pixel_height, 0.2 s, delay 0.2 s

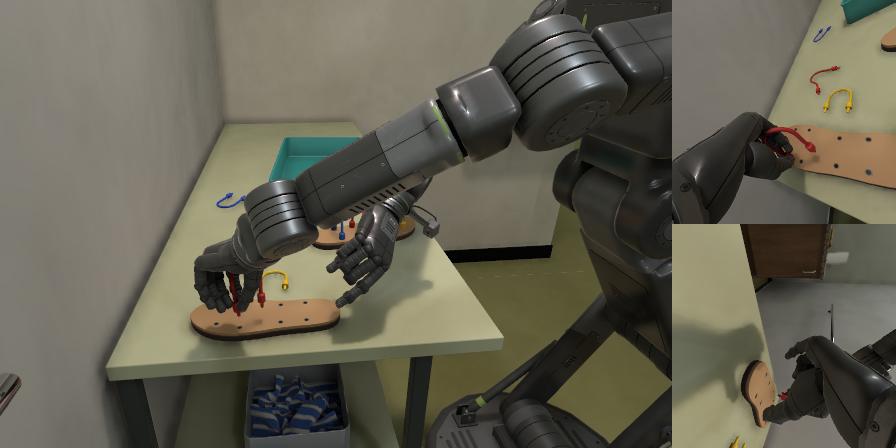R 6 388 605, -76 64 -11, 15 1 -99, 58, tips 15 -3 124, 15 96 125, 6 43 74, -10 40 66, -21 40 59. L -143 384 550, -10 99 9, 71 14 -69, 3, tips 15 -38 125, 21 -56 125, 4 -56 126, -12 -50 122, -27 -52 109. Base. Camera 454, 0 42 91, 100 -1 0

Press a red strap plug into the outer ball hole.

R337284061500500500500t500500500i500499500m500500500r500500499l500500500 L238299070500500500497t500487496i499507497m500508496r500500500l500500500 B500500500
